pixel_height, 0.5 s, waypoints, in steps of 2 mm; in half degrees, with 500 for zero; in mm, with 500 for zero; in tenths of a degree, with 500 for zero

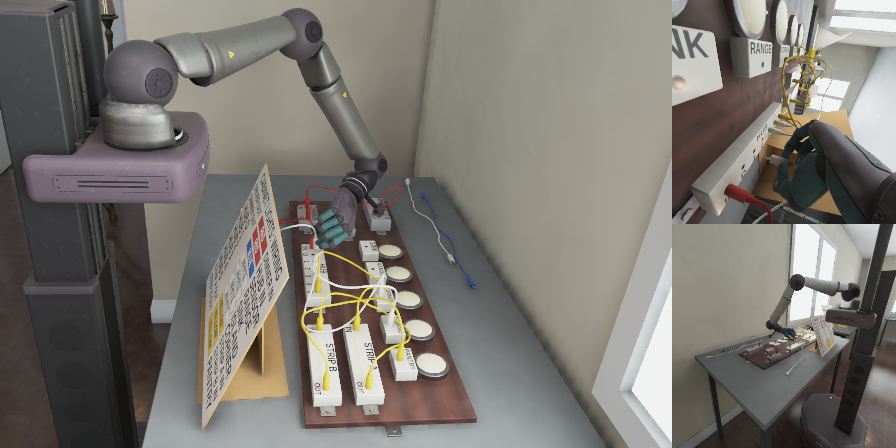R -15 624 1119, -81 54 -24, 30 1 -96, 1, tips 18 35 106, 19 56 108, 6 45 62, -10 43 56, -22 42 50. Base. Camera 1510, 3 46 89, 100 -6 0

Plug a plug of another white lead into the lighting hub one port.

R310248436490493500499t501507497i501494496m500499501r500499500l500500500
